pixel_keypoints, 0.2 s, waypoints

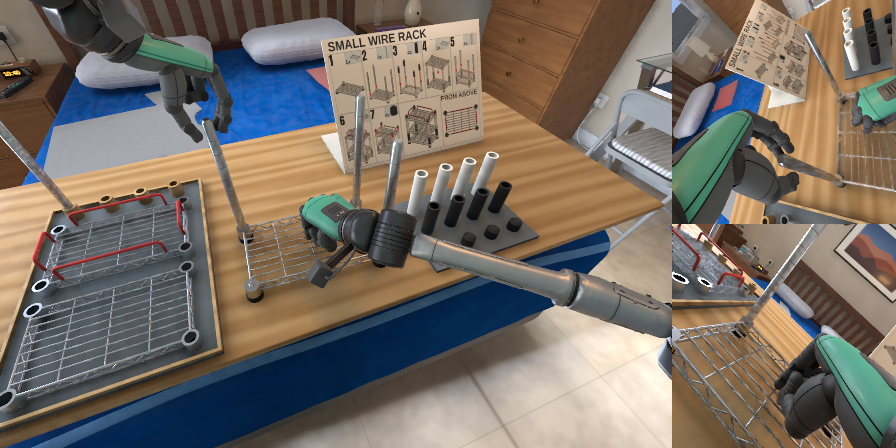R -47 24 595, -24 41 88, -60 -78 20, 0, tips 21 44 80, 17 51 125, 6 44 74, -10 40 66, -22 38 60. L -191 -143 466, 1 69 73, -62 57 -54, 22, tips 15 -28 124, 24 -66 126, 7 -65 125, -10 -40 63, -21 -39 58. Base. Head 6 39. Camera 684, -1 -68 -73

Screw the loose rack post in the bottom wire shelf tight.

R488484526480531520474519521t500500500i499501500m500500500r500500500l500500500 L343222505364368494380345513t500500500i500500500m500499500r500500502l500500501 B500500500
